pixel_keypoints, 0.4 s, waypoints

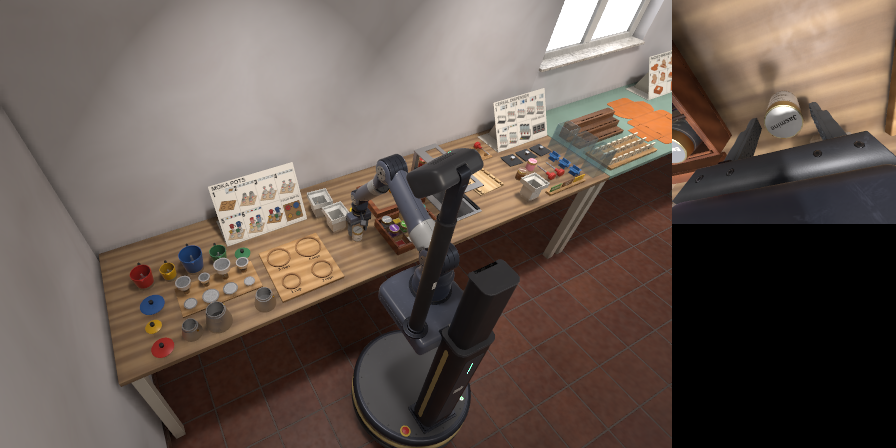R 105 31 2000, -1 69 72, -89 32 -33, 72. Base. Camera 1510, 1 -70 -72

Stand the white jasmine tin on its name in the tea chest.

R522482500525506496516510504 B500500500
